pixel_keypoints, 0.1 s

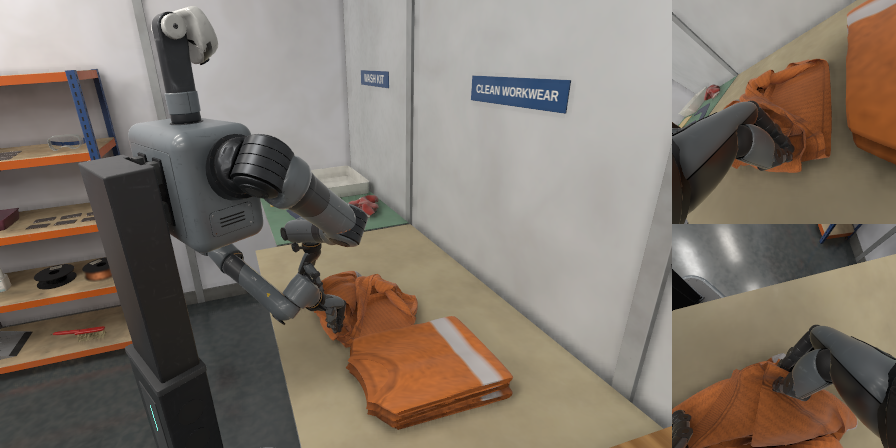R -61 219 1378, 47 88 -6, -56 36 75, 3, tips 16 32 125, 24 51 125, 6 51 125, -13 49 122. L 2 310 1232, 10 90 42, -58 40 -71, 0, tips 16 -41 124, 24 -49 124, 6 -48 125, -13 -47 121. Base. Camera 791, -6 -92 -38

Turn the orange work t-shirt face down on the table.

R464546498482593502480594496t503524492i499488495m500493496r500498499 L496601499t501499500i500498500m500497500r500496500 B500500500
